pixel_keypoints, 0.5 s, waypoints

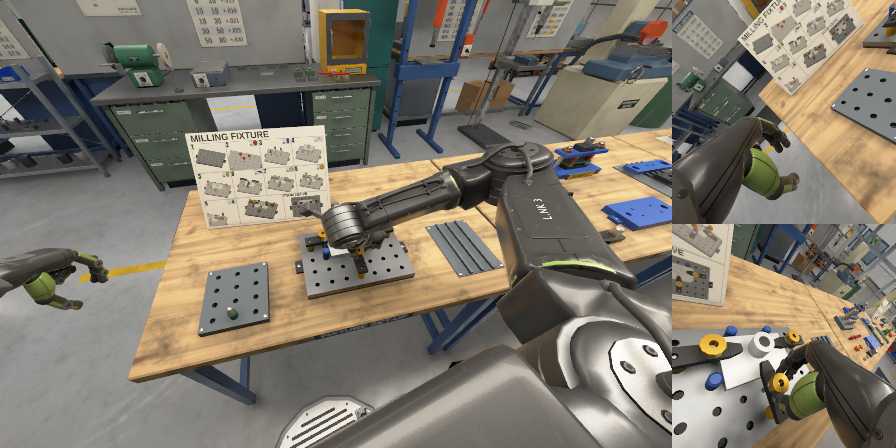R 61 70 610, 0 69 73, 57 -60 56, 22, tips 13 28 124, 23 66 125, 6 64 125, -10 43 56, -22 42 51. L -489 129 452, 0 70 72, -4 72 -70, 39, tips 15 -20 124, 24 -74 125, 6 -74 125, -10 -40 66, -21 -39 59. Base. Head -23 46. Camera 578, 0 -69 -72

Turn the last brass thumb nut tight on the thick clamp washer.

R525489501519542509525533492t514535484i498480493m499485493r500500500l501499500 L193541500t500500500m499500500l500500500 B500500500
